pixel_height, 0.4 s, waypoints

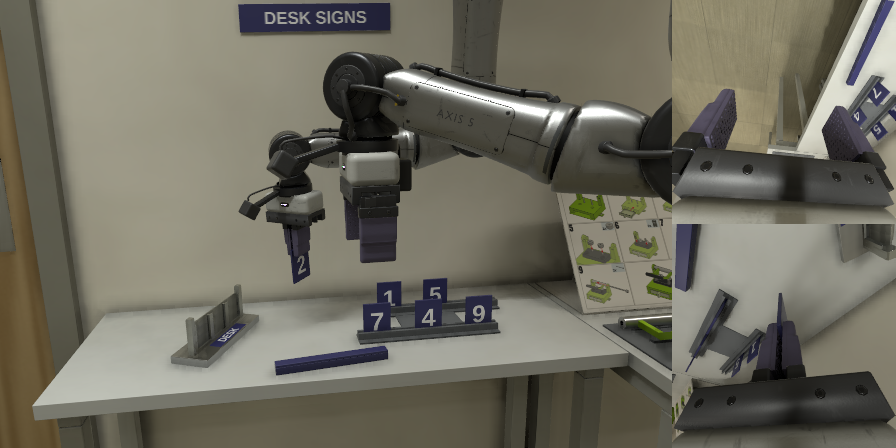R -76 248 932, 4 100 6, -84 0 54, 3. L 34 153 600, 0 100 0, -13 0 99, 94. Base. Camera 413, -1 22 98, 100 3 0

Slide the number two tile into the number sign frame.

R210263149502467500498 L368238260500500500500
